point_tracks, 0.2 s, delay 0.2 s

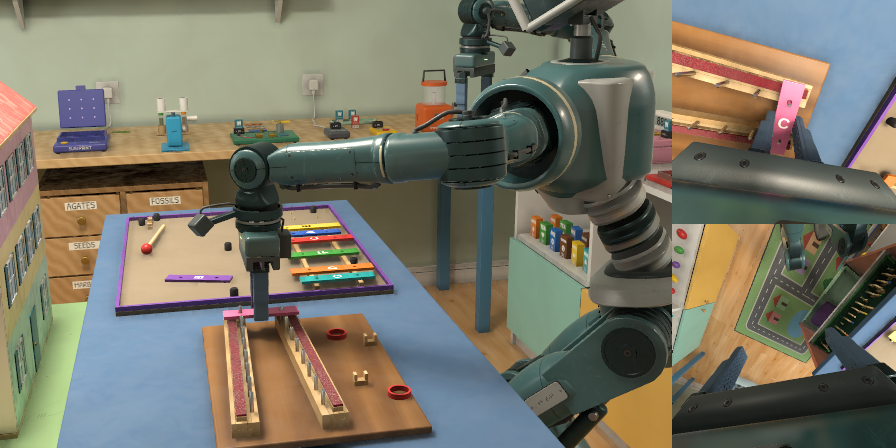R 301 -252 1954, 2 96 26, -55 23 -80, 110. L -110 121 1291, 0 97 25, -19 -24 95, 25. Base. Camera 505, -2 -96 -26
0: (474.3, 51.8, 1.922)
1: (485.2, 103.9, 2.006)
2: (460.0, 111.4, 1.901)
10: (257.2, 226.7, 1.261)
11: (257.0, 302.1, 1.312)
12: (260.5, 312.4, 1.270)
base: (0.000, 0.000, 0.000)

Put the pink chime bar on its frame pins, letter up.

0: (474.3, 51.8, 1.922)
1: (485.3, 103.9, 2.006)
2: (460.0, 111.4, 1.901)
10: (257.3, 227.7, 1.262)
11: (258.1, 305.8, 1.301)
12: (259.6, 310.5, 1.282)
